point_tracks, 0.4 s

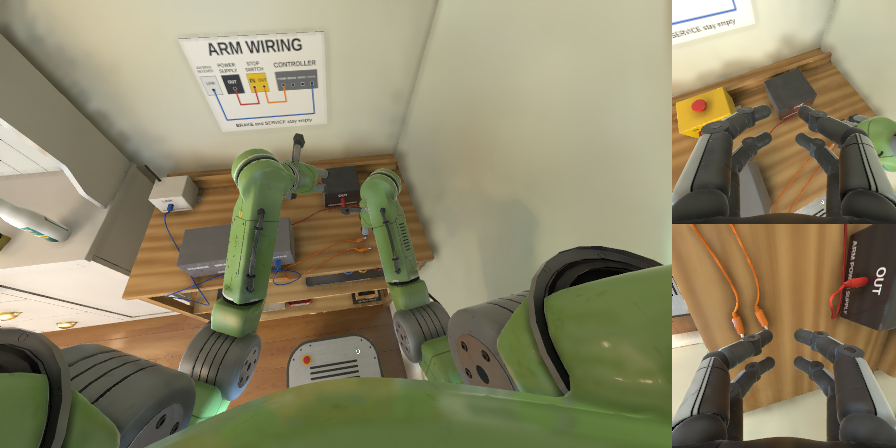R 106 -5 750, 2 29 96, -7 -95 29, 23, tips 18 -20 146, 18 19 147, -18 19 146, -18 -19 147. L -65 -129 610, 23 -21 95, 95 27 -17, 28, tips 18 22 146, 18 -22 147, -18 -22 147, -18 22 147. Base. Camera 728, 0 -53 -85
0: (371.7, 208.9, 0.636)
1: (367.3, 227.7, 0.744)
2: (366.0, 215.5, 0.757)
3: (0.018, -0.020, 0.146)
4: (0.018, 0.019, 0.147)
5: (-0.018, 0.019, 0.146)
6: (-0.018, -0.019, 0.147)
10: (293.1, 176.3, 0.496)
11: (319.4, 177.7, 0.606)
12: (303.1, 173.5, 0.614)
13: (0.018, 0.022, 0.146)
14: (0.018, -0.022, 0.147)
15: (-0.018, -0.022, 0.147)
16: (-0.018, 0.022, 0.147)
base: (0.000, 0.000, 0.000)

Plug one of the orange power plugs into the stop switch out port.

0: (368.6, 208.7, 0.669)
1: (370.1, 232.9, 0.762)
2: (364.5, 223.0, 0.783)
6: (-0.018, -0.020, 0.147)
10: (290.8, 213.9, 0.487)
11: (314.9, 205.8, 0.599)
12: (297.7, 202.8, 0.605)
15: (-0.018, -0.023, 0.147)
16: (-0.018, 0.023, 0.147)
